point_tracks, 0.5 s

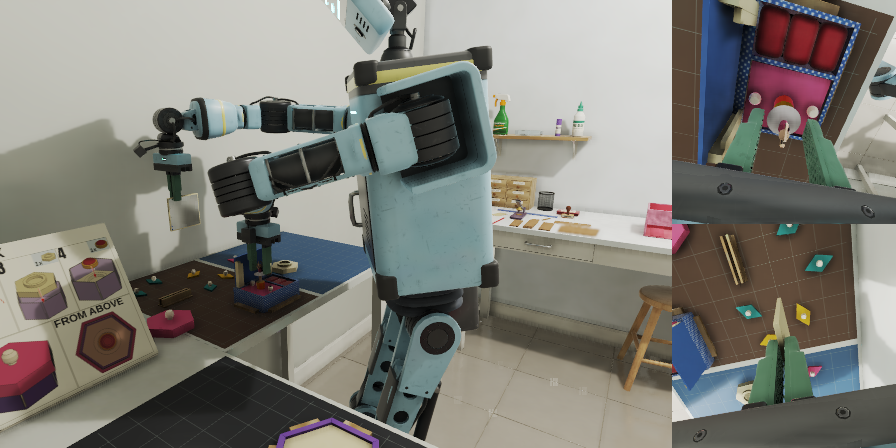R -452 -78 1233, 1 97 24, -82 -13 56, 4. L -199 114 1143, 0 97 24, 83 13 -55, 37. Base. Camera 493, -1 -97 -25
0: (170.4, 152.5, 1.204)
1: (177.3, 195.9, 1.226)
2: (172.1, 195.0, 1.240)
10: (256.9, 221.9, 1.114)
11: (267.2, 268.6, 1.127)
12: (251.1, 264.5, 1.159)
base: (0.000, 0.000, 0.000)

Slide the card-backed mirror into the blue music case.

0: (192.7, 154.1, 1.173)
1: (198.9, 198.4, 1.197)
2: (194.2, 197.7, 1.208)
10: (256.1, 209.9, 1.100)
11: (266.5, 257.3, 1.113)
12: (250.3, 253.5, 1.145)
